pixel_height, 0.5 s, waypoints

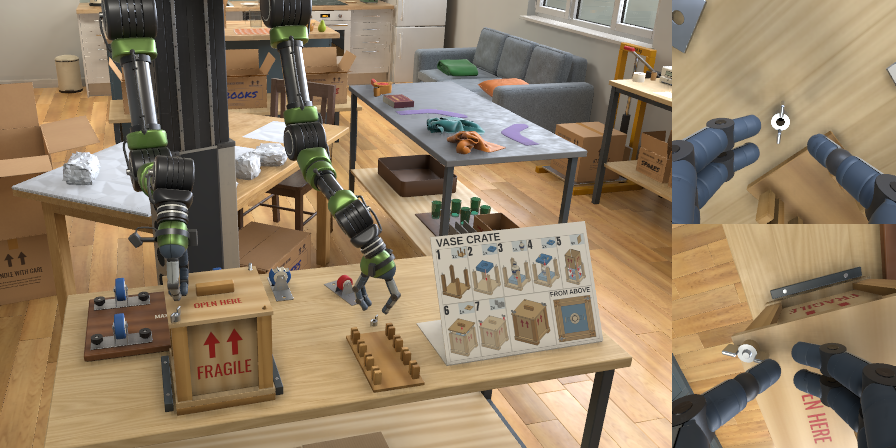R -305 689 1221, 1 100 -6, -11 6 99, 8, tips 0 -11 141, 12 14 144, -12 14 144. L 117 894 1536, 0 100 0, 88 0 -48, 35, tips 0 26 146, 12 -26 147, -12 -26 146. Base. Camera 952, 1 40 92, 100 -2 0

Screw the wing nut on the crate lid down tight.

R177308245505503501513t500491504i500504502m500504502 L375305058500500500499t500500500i500500500m500500500 B500500500
